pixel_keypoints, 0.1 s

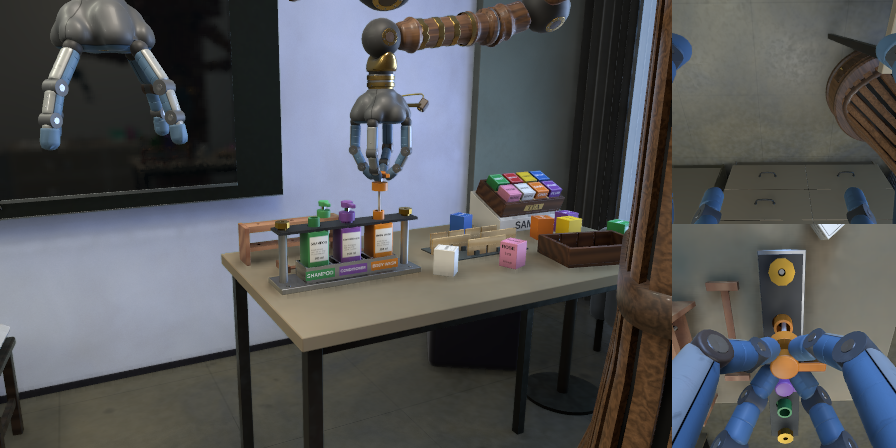R 98 -116 1248, 1 97 23, -35 22 -91, 20, tips 0 -19 178, 19 0 179, 0 21 178, -20 0 179. L -317 -133 798, 0 97 24, 34 -23 91, 195, tips 0 110 179, 110 0 179, 0 -110 179, -110 0 179. Base. Camera 418, 0 -97 -24

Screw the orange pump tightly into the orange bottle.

R543358505544438500541441510t500515492i478500487m500479488r522500487 L269227500325352500217369500 B500500500
